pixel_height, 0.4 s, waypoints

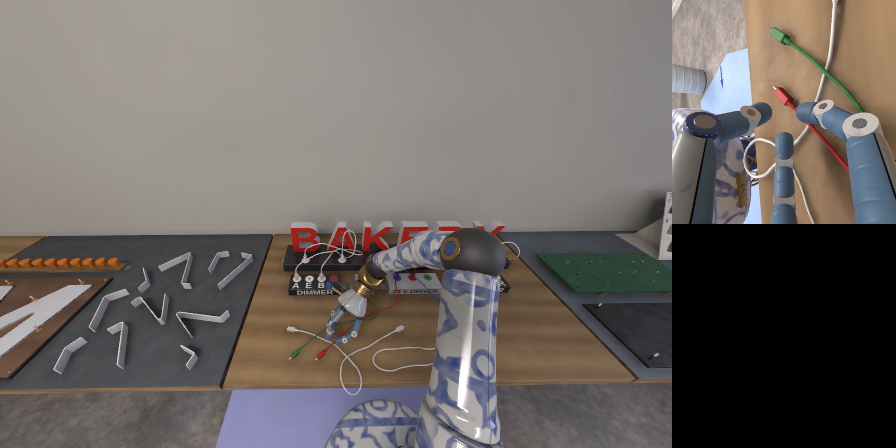R -9 664 360, -55 66 -51, 48 75 45, 26, tips 0 -21 146, 18 11 146, -18 11 146. Base. Camera 715, 0 58 82, 100 0 0

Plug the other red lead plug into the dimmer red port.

R321350017500499500501t500500500i500499501m499500500 B500500500
